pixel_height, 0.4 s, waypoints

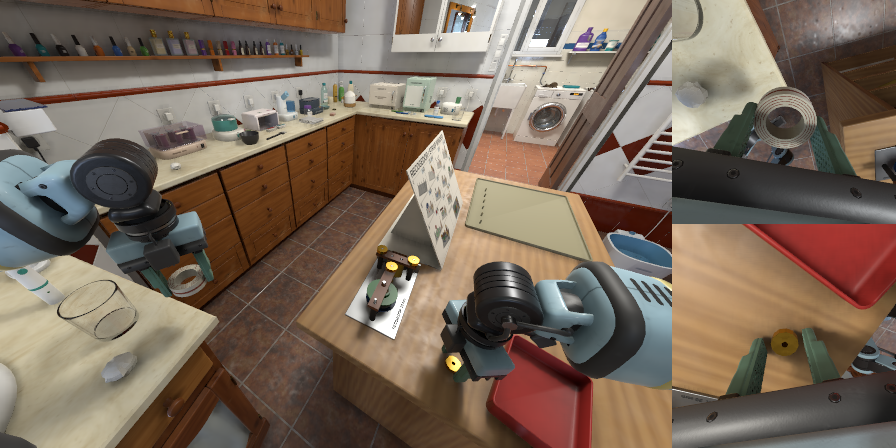R 227 469 182, 0 100 0, 5 0 -100, 39. L -268 326 260, 1 100 -1, 86 0 51, 56. Base. Head 9 37. Camera 487, 0 60 80, 100 0 0

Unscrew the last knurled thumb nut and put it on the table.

R450344048499538500504 L187280161500500500492 B500500500
